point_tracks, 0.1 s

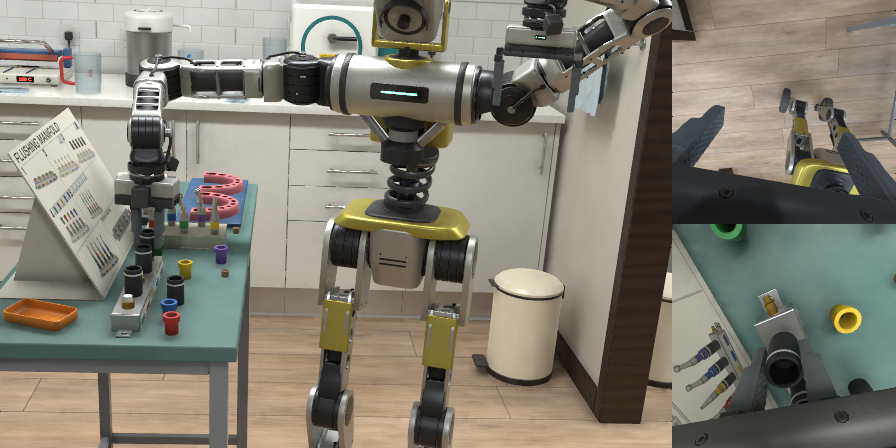R -356 31 1664, -5 95 31, 99 8 -10, 29. L 329 -205 1464, -5 95 30, -96 -12 24, 110. Base. Camera 626, 5 -95 -30
0: (146.2, 178.2, 1.627)
1: (134.7, 238.3, 1.666)
2: (159.8, 240.6, 1.661)
10: (541.2, 26.8, 1.428)
11: (493.5, 96.7, 1.480)
12: (572.8, 103.8, 1.449)
base: (0.000, 0.000, 0.000)

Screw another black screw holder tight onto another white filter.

0: (146.2, 181.3, 1.629)
1: (142.1, 242.0, 1.667)
2: (152.5, 242.9, 1.665)
